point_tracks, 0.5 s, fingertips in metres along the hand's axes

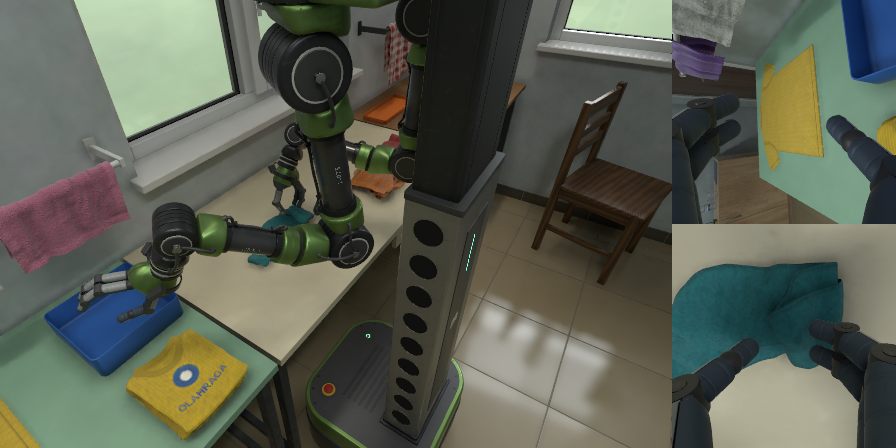R -150 -57 1320, 4 77 63, 67 -49 56, 40, tips 0 -29 146, 12 28 147, -12 28 147. L -438 162 768, -85 51 10, 39 50 77, 70, tips 0 44 146, 12 -44 147, -12 -43 147. Base. Camera 979, -3 -78 -62
0: (284.8, 174.3, 1.244)
1: (282.4, 209.9, 1.303)
2: (295.8, 201.2, 1.337)
3 thumb: (0.000, -0.029, 0.146)
4 index: (0.012, 0.028, 0.147)
5 middle: (-0.012, 0.028, 0.147)
10: (155.8, 276.4, 0.756)
11: (123.7, 315.8, 0.803)
12: (84.2, 299.5, 0.733)
13 thumb: (0.000, 0.044, 0.146)
14 index: (0.012, -0.044, 0.147)
15 middle: (-0.012, -0.043, 0.147)
base: (0.000, 0.000, 0.000)

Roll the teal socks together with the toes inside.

0: (293.0, 166.2, 1.258)
1: (287.0, 202.8, 1.306)
2: (300.2, 196.0, 1.345)
3 thumb: (0.000, -0.030, 0.146)
10: (155.7, 276.5, 0.756)
11: (123.6, 315.8, 0.802)
12: (84.2, 299.7, 0.733)
13 thumb: (0.000, 0.044, 0.145)
15 middle: (-0.012, -0.044, 0.147)
